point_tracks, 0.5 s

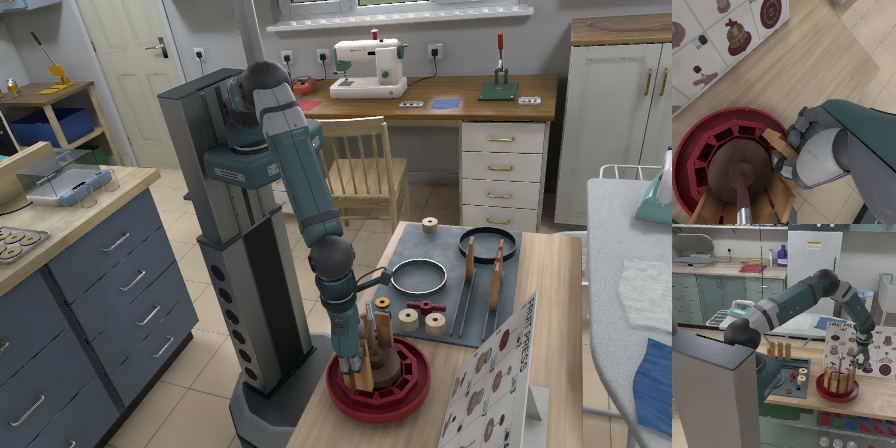R 50 236 1007, 31 35 88, -19 93 -30, 0, tips 17 53 117, 22 65 94, 5 68 99. Base. Camera 1699, -14 -84 -53
0: (341.9, 332.4, 0.901)
1: (361.0, 336.9, 1.010)
2: (359.3, 347.0, 1.004)
3: (0.017, 0.053, 0.117)
4: (0.022, 0.065, 0.094)
5: (0.005, 0.068, 0.099)
base: (0.000, 0.000, 0.000)

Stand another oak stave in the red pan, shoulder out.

0: (343.9, 338.2, 0.919)
1: (362.4, 342.2, 1.028)
2: (360.6, 352.1, 1.022)
3: (0.018, 0.066, 0.110)
4: (0.022, 0.064, 0.094)
5: (0.005, 0.066, 0.100)
